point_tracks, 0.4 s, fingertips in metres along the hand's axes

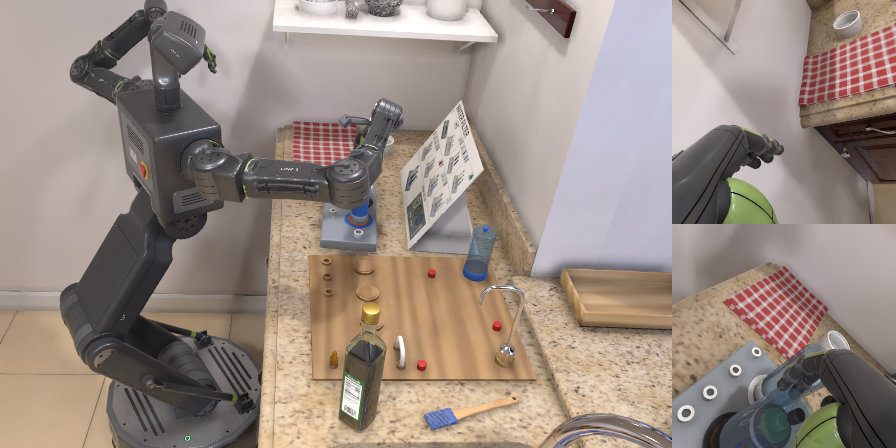R 76 -173 1771, -8 82 56, -20 -57 80, 65, tips 15 6 125, 24 87 125, 7 87 125, -10 40 66, -21 39 60. L -438 -476 1991, -6 82 57, -83 27 -48, 96, tips 15 12 123, 21 -106 124, 4 -106 125, -13 -107 122, -28 -104 102. Base. Camera 1022, 7 -82 -57
0: (366.8, 121.8, 1.704)
1: (365.8, 168.8, 1.737)
2: (358.7, 153.7, 1.806)
3 thumb: (0.015, 0.006, 0.125)
4 index: (0.024, 0.087, 0.125)
5 middle: (0.007, 0.087, 0.125)
6 ring: (-0.010, 0.040, 0.066)
7 little: (-0.021, 0.039, 0.060)
10: (192.5, 33.1, 1.924)
11: (177.4, 74.0, 1.963)
12: (212.2, 68.2, 2.020)
13 thumb: (0.015, 0.012, 0.123)
14 index: (0.021, -0.106, 0.124)
15 middle: (0.004, -0.106, 0.125)
16 ring: (-0.013, -0.107, 0.122)
17 little: (-0.028, -0.104, 0.102)
base: (0.000, 0.000, 0.000)

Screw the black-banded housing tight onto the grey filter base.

0: (366.5, 121.6, 1.705)
1: (374.3, 166.5, 1.751)
2: (350.4, 155.3, 1.794)
3 thumb: (0.015, 0.007, 0.125)
7 little: (-0.021, 0.039, 0.059)
10: (192.6, 33.1, 1.924)
11: (177.5, 73.9, 1.964)
12: (212.3, 68.2, 2.020)
